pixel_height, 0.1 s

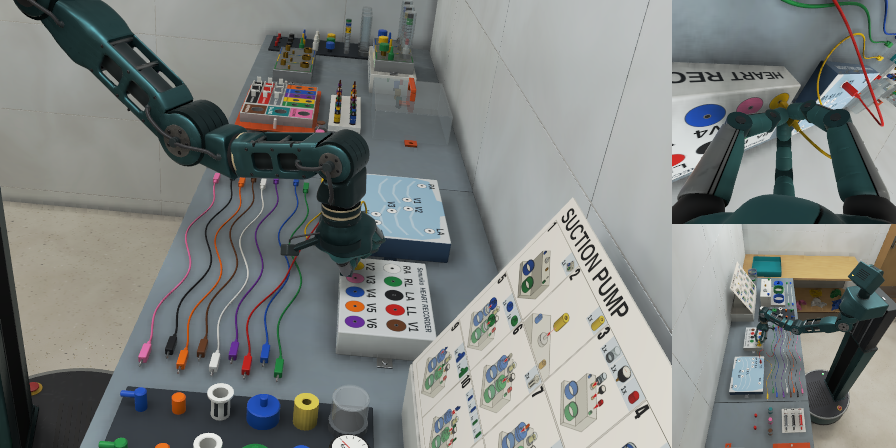R 89 632 1055, 24 74 62, 15 -66 73, 2, tips 0 -3 149, 11 6 150, -11 6 150. Base. Camera 705, 4 48 88, 100 -9 0

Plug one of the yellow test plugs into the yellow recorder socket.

R354259061500500501505t500503498i470491478m530491479 B500500500
